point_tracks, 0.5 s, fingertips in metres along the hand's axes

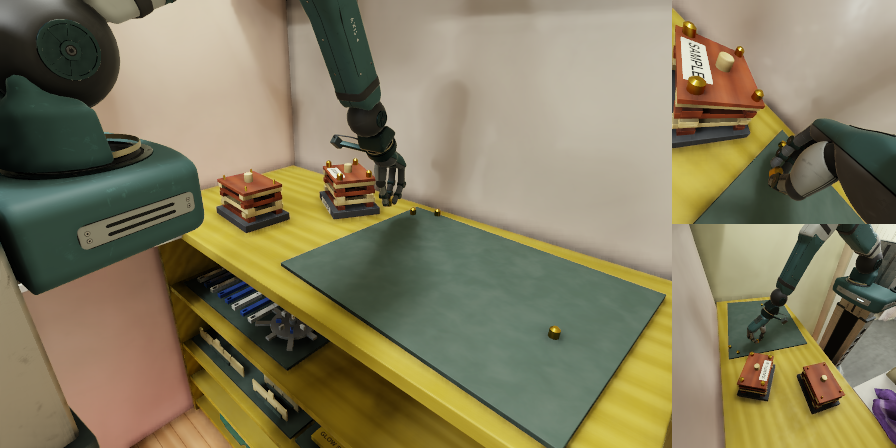R 125 -60 940, 1 91 42, 66 -32 68, 7, tips 15 34 124, 24 56 125, 6 57 125. Base. Camera 424, -1 -91 -42
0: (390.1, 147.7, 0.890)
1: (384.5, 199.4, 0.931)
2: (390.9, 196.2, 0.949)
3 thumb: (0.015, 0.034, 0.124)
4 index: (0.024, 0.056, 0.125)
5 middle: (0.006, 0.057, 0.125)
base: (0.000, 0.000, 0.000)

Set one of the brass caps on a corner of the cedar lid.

0: (387.1, 142.0, 0.887)
1: (382.5, 193.6, 0.930)
2: (387.3, 191.3, 0.944)
3 thumb: (0.017, 0.049, 0.120)
4 index: (0.022, 0.048, 0.123)
5 middle: (0.006, 0.051, 0.122)
